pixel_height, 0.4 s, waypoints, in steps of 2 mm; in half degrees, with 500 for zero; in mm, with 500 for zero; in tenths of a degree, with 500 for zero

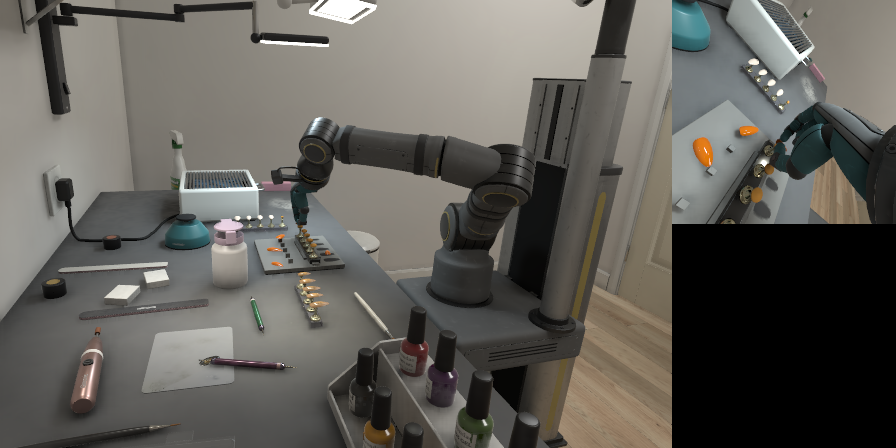R -64 297 891, 0 100 0, -28 0 96, 0, tips 15 30 91, 15 47 92, 5 37 57. Base. Camera 1093, 1 31 95, 100 -4 0

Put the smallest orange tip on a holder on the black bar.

R298225396500500500500t501503499i500498499m500500500 B500500500
